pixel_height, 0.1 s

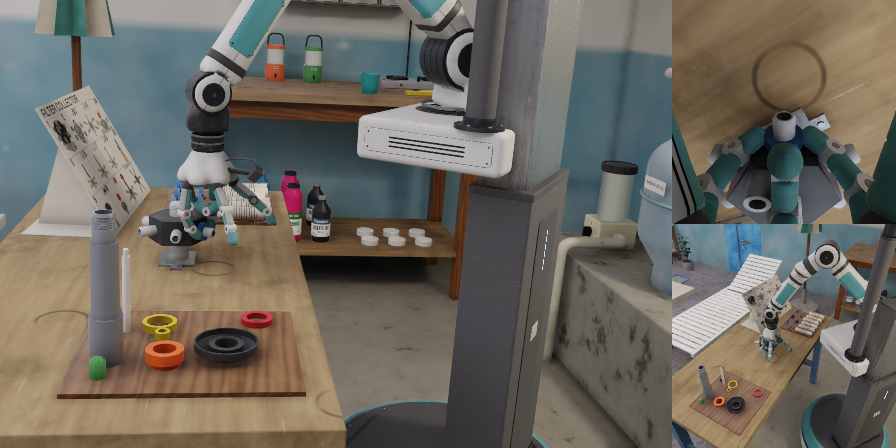R -214 418 1401, 0 100 0, -97 0 -23, 92, tips 0 -119 127, 110 -36 130, 14 18 146, 13 -17 93, -22 -7 147. Base. Camera 482, 2 27 96, 100 -6 0

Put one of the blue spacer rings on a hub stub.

R205228065500500500485t500500500i501500499m493494496r500500500l507505496 B500500500
